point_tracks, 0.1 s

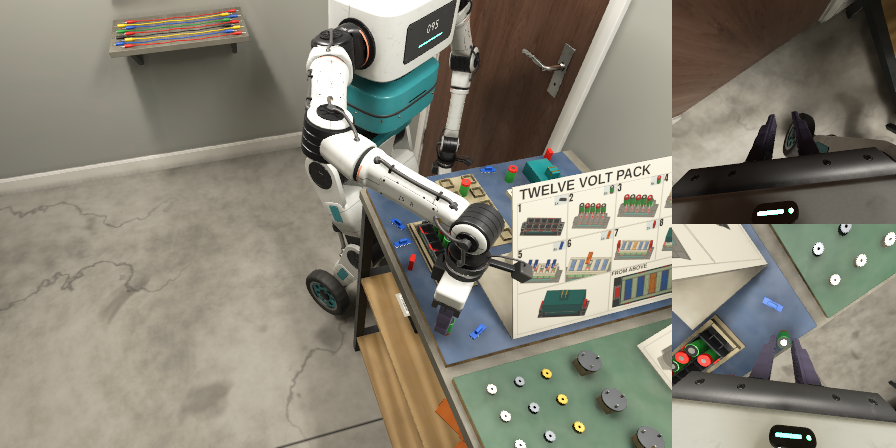R 206 181 859, -1 67 74, -49 64 -59, 28. L 418 -121 1864, 0 67 74, -13 73 -67, 30. Base. Camera 1672, 0 -67 -74
0: (457.0, 282.1, 0.770)
1: (448.3, 309.1, 0.873)
2: (439.3, 328.6, 0.845)
10: (441.9, 171.5, 1.775)
11: (436.9, 197.8, 1.848)
12: (436.6, 189.4, 1.881)
base: (0.000, 0.000, 0.000)

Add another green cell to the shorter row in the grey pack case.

0: (456.9, 282.0, 0.770)
1: (445.7, 314.6, 0.865)
2: (442.0, 322.7, 0.853)
10: (441.9, 171.5, 1.775)
11: (436.9, 197.8, 1.848)
12: (436.6, 189.5, 1.881)
